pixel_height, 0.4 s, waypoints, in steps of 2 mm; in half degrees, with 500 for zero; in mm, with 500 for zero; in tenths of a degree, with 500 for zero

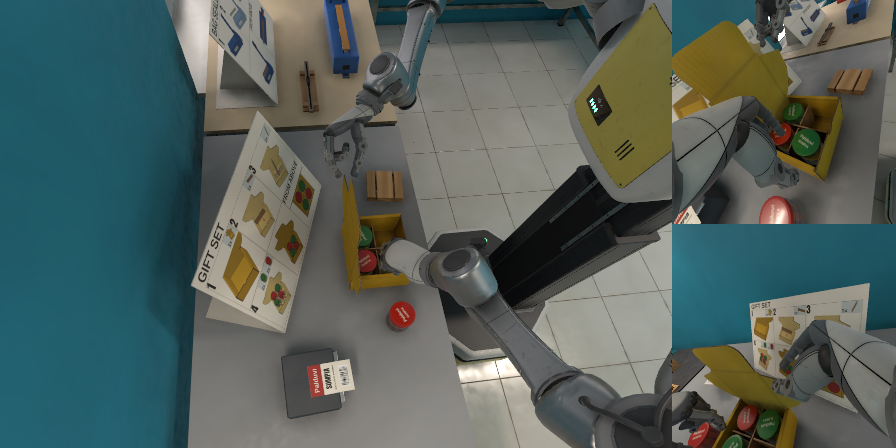R 56 712 502, 9 57 -81, -99 -1 -12, 9, tips 16 33 134, 17 68 135, 7 47 81, -11 44 71. L 182 812 319, 6 99 9, 81 1 -58, 38, tips 12 -13 134, 16 -88 135, 7 -46 78, -11 -43 70. Base. Camera 1734, 4 89 46, 100 -5 0

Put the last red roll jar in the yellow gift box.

R345171511t500500500i499501500m499500500r500500500 L405309453526490481510t499506500i500493500m500500502r500500502 B500500500
